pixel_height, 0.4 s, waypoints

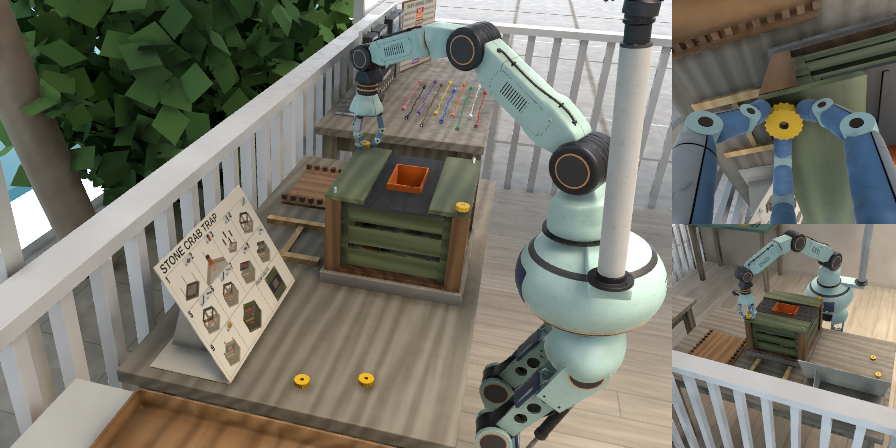R 103 674 1781, 1 100 0, 50 0 -87, 28, tips 0 -22 147, 18 10 148, -20 10 148. Base. Camera 951, 1 47 88, 100 -3 0

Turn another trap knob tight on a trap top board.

R364141277500504500483t500511495i489493492m514495492 B500500500
